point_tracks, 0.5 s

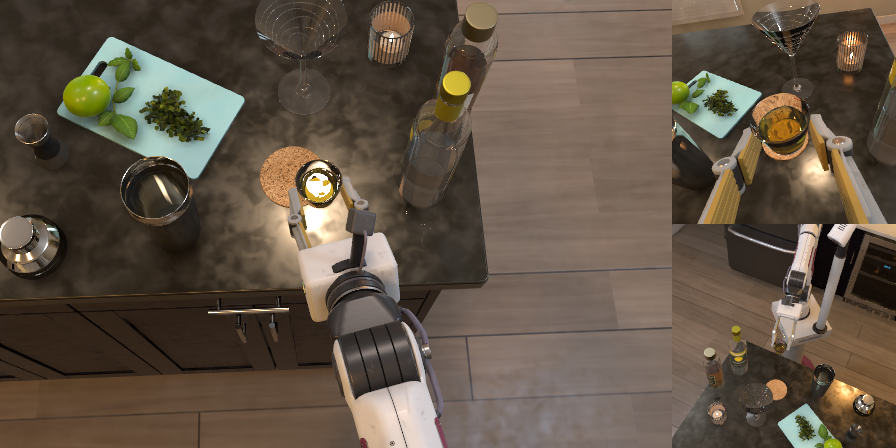R -17 -31 921, -21 -59 78, 97 -22 9, 51. Camera 2115, 2 -34 -94
0: (342.0, 258.9, 0.827)
1: (292.9, 203.7, 0.917)
2: (349.3, 191.3, 0.924)

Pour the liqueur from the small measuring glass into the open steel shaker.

0: (248.4, 219.2, 0.804)
1: (196.4, 173.8, 0.889)
2: (244.8, 154.6, 0.899)
